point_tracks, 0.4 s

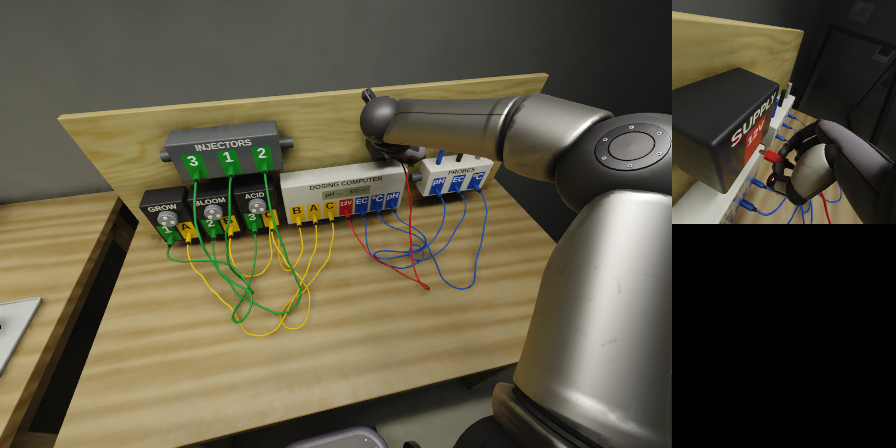R 144 -150 621, -13 20 97, 99 -7 15, 3, tips 14 27 91, 15 46 93, 5 38 52, -9 37 47. Base. Head -12 48. Camera 603, 0 -67 -74
0: (420.7, 129.9, 0.504)
1: (393.0, 158.1, 0.619)
2: (402.4, 157.8, 0.622)
3: (0.014, 0.027, 0.091)
4: (0.015, 0.046, 0.093)
5: (0.005, 0.038, 0.052)
6: (-0.009, 0.037, 0.047)
base: (0.000, 0.000, 0.000)
head: (-0.209, 0.836)

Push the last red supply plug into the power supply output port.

0: (420.7, 128.9, 0.506)
1: (393.2, 156.7, 0.621)
2: (401.4, 156.5, 0.624)
3: (0.015, 0.039, 0.085)
4: (0.018, 0.033, 0.084)
6: (-0.008, 0.037, 0.047)
